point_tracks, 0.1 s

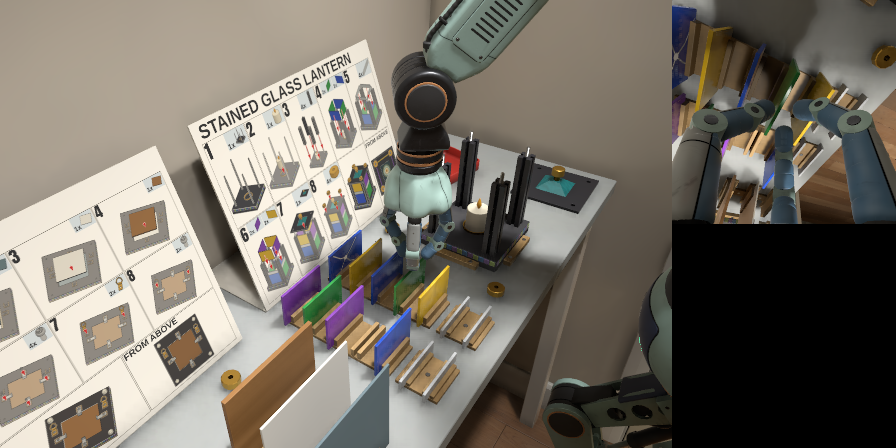R 115 43 831, 4 81 58, 75 36 -56, 20, tips 0 -18 147, 15 9 146, -15 9 146. Base. Camera 1396, -3 -81 -58
0: (417.2, 182.2, 0.761)
1: (402.8, 247.3, 0.842)
2: (425.2, 257.9, 0.820)
3: (0.000, -0.018, 0.147)
4: (0.015, 0.009, 0.146)
5: (-0.015, 0.009, 0.146)
base: (0.000, 0.000, 0.000)

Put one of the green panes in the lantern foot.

0: (413.3, 188.0, 0.761)
1: (397.6, 252.9, 0.841)
2: (421.2, 263.0, 0.821)
3: (0.000, -0.018, 0.146)
